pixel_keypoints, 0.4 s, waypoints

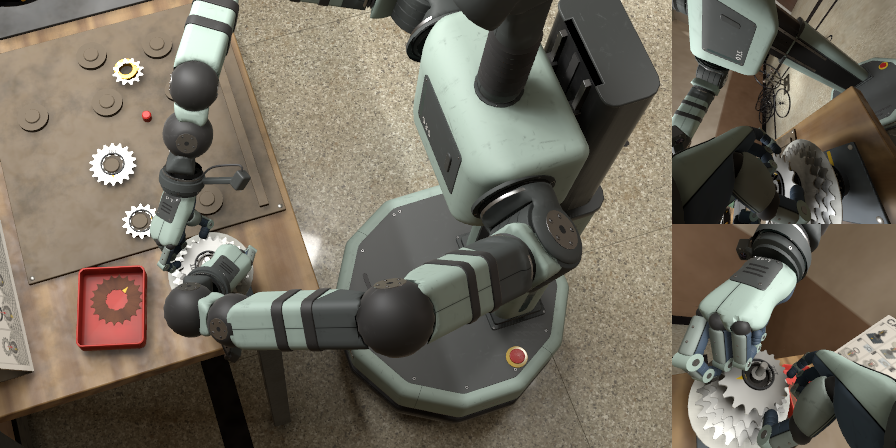R -217 43 1569, 23 53 82, -60 73 -31, 31, tips 13 9 91, 13 69 92, 5 37 63, -8 34 56. L -165 80 1554, -25 18 95, -61 73 -30, 31, tips 13 -10 91, 13 -69 92, 5 -37 62, -8 -34 56. Base. Camera 2453, 1 -37 -93

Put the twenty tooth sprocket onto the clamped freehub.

R329477501367525500347559501t501500500i500498500m500500500r499500500 L401563500379595501399562500t499500499i499502499m500500500r500501500 B500500500
